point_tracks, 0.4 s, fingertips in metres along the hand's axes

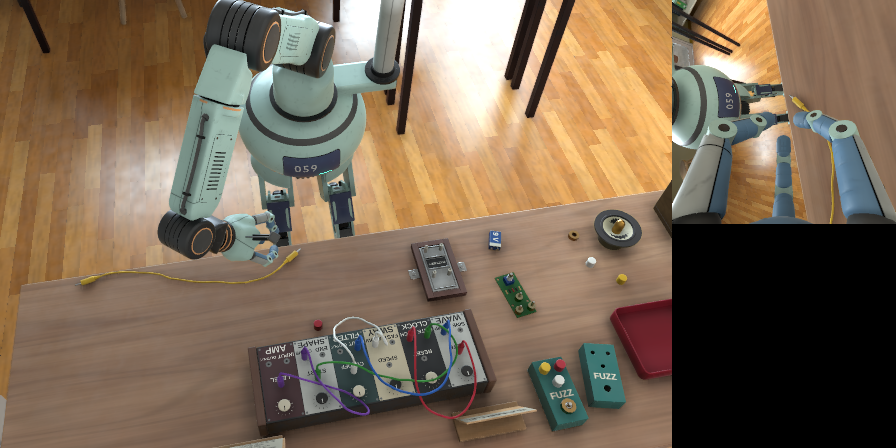R -140 33 1310, 46 7 88, -47 86 18, 26, tips 0 -21 147, 18 11 147, -19 10 147. Base. Camera 1199, 1 -60 -80
0: (232.2, 236.1, 1.204)
1: (272.4, 229.4, 1.306)
2: (262.4, 248.6, 1.314)
3 thumb: (0.000, -0.021, 0.147)
4 index: (0.018, 0.011, 0.147)
5 middle: (-0.019, 0.010, 0.147)
base: (0.000, 0.000, 0.000)

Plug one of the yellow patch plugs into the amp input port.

0: (244.4, 253.6, 1.261)
1: (281.4, 244.9, 1.364)
2: (271.0, 262.5, 1.373)
4 index: (0.019, 0.011, 0.146)
